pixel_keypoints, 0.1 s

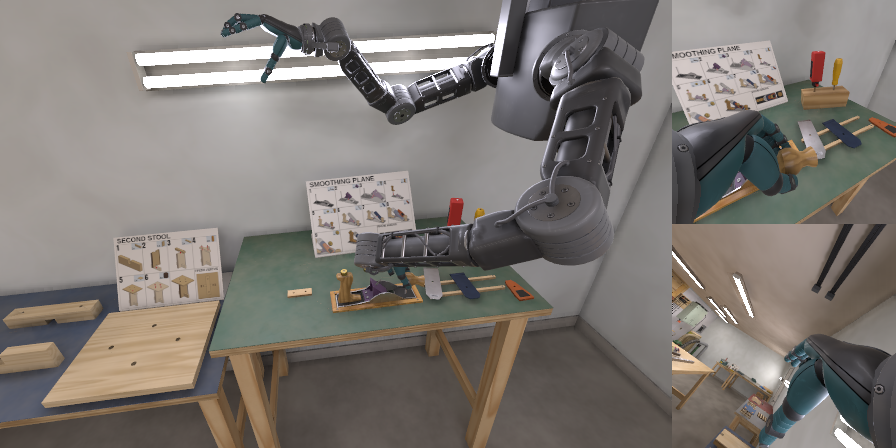R -206 -387 701, -75 66 5, -58 -61 -54, 96, tips 15 -12 123, 21 106 124, 4 106 125, -13 107 122. L 195 153 846, 52 76 40, -3 48 -88, 33, tips 15 -22 124, 24 -71 125, 6 -69 125, -10 -43 56. Base. Camera 680, -5 -88 -47

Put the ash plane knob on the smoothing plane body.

Rt500500500i500500500m500500500r500500500 L553531508570586516567574500t501483496i498511498m500507498r500501501
